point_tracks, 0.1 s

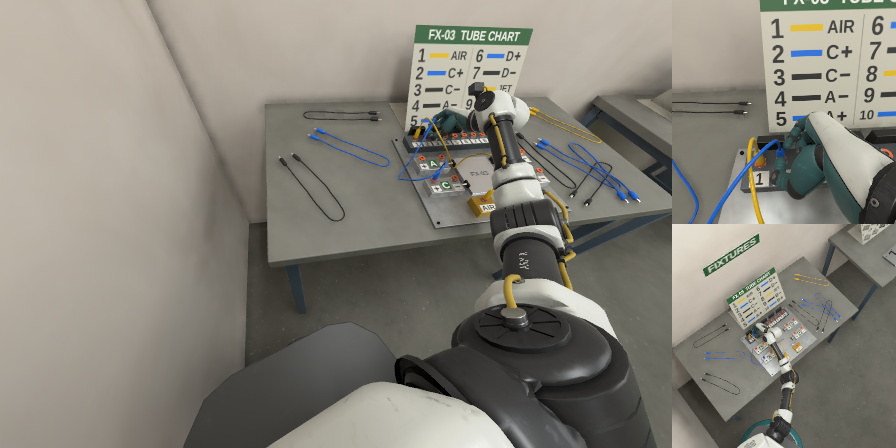R 300 -298 734, -65 31 69, 17 -83 53, 7, tips 20 30 107, 18 59 106, 7 45 63, -10 43 56, -22 42 50. Base. Head -27 48. Camera 486, 7 -54 -84
0: (465.0, 107.4, 0.651)
1: (426.7, 134.5, 0.727)
2: (426.3, 129.5, 0.741)
3: (0.020, 0.030, 0.107)
4: (0.018, 0.059, 0.106)
5: (0.007, 0.045, 0.063)
6: (-0.010, 0.043, 0.056)
7: (-0.022, 0.042, 0.050)
base: (0.000, 0.000, 0.000)
head: (-0.469, 0.838)

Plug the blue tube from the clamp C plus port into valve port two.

0: (464.8, 100.2, 0.636)
1: (427.9, 131.1, 0.716)
2: (427.4, 126.3, 0.731)
3: (0.019, 0.031, 0.107)
4: (0.018, 0.061, 0.107)
5: (0.007, 0.045, 0.069)
6: (-0.010, 0.042, 0.059)
7: (-0.021, 0.040, 0.055)
base: (0.000, 0.000, -0.001)
